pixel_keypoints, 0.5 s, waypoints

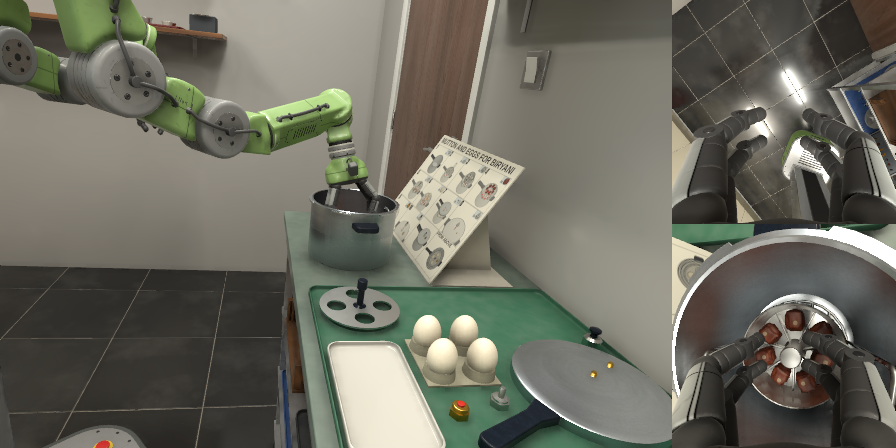R 43 -4 1006, 19 97 15, -96 21 -19, 41, tips 18 -29 146, 18 29 147, -18 29 147, -18 -29 146. L -537 -292 1323, -2 86 50, 91 23 -36, 40, tips 18 28 147, 18 -28 146, -18 -28 146, -18 28 146. Base. Camera 409, 10 -94 -33

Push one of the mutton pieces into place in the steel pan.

R507429506528502505506510507t500500500i500500500r500500500 L314293500330356499313352501t500500500i500500500m500500500r500500500 B500500500
